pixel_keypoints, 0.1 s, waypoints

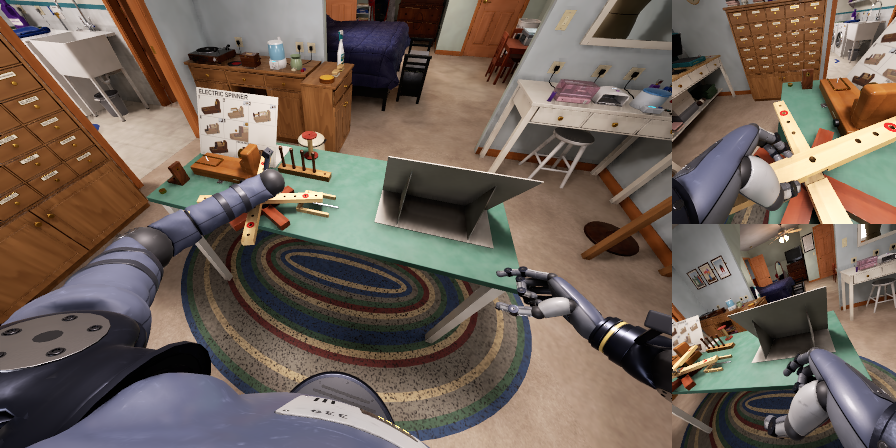R 350 136 468, -74 9 67, 44 -69 58, 42, tips 15 8 124, 15 86 125, 6 44 74, -10 40 67, -21 39 60. L -287 -90 799, -3 17 98, 100 -2 4, 29, tips 17 -21 125, 25 -66 126, 6 -65 125, -10 -43 56, -22 -42 50. Base. Head 16 50. Camera 656, 0 -64 -77

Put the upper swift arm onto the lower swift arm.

R751608499665618495665576503t500500500i500499500m500500500r500500500l500500500 L407444497424461497414461498t504454479i496522491m499519491r500500500l501501501 E499500
